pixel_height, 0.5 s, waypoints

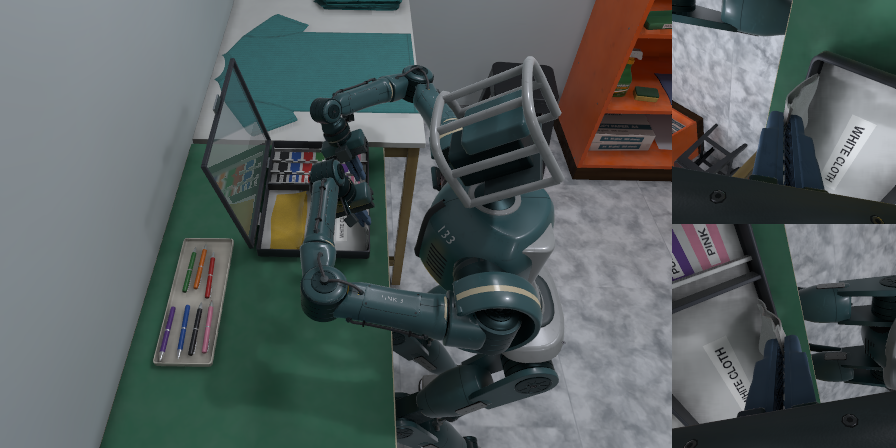R 64 1044 1096, 43 89 -17, 90 -44 -3, 4. L 72 1043 934, 43 89 15, -90 43 3, 4. Base. Camera 1148, 0 75 66, 100 0 0

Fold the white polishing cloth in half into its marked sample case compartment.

R342188053500500488502 L345233055500499488502
